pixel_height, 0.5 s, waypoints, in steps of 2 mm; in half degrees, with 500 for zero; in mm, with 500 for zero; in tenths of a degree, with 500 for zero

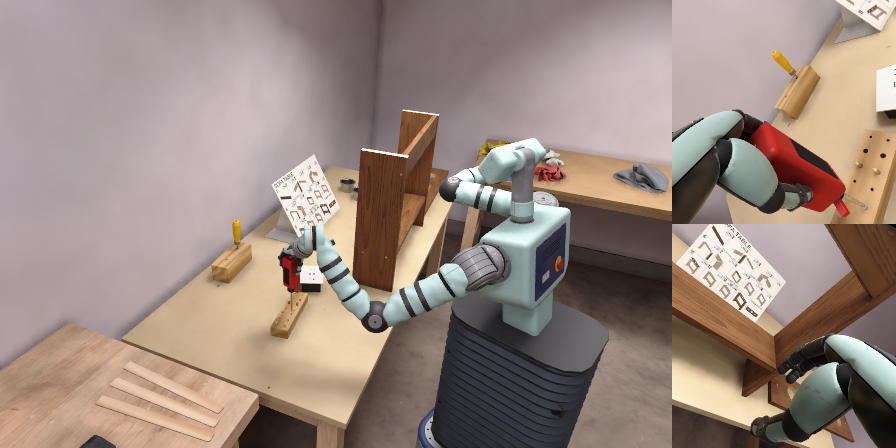R 590 770 1771, -19 97 17, -71 -26 66, 50, tips 12 8 104, 18 70 105, 3 70 106. L -108 844 1254, -6 100 6, 73 8 -68, 37, tips 12 -16 105, 17 -67 106, 3 -65 106. Base. Camera 1787, 2 47 88, 100 -4 0

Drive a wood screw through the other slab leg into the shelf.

R471188509500500500501t501499500m500500500 L291270469500500500485t501473492i500503500m500514496 B500500500
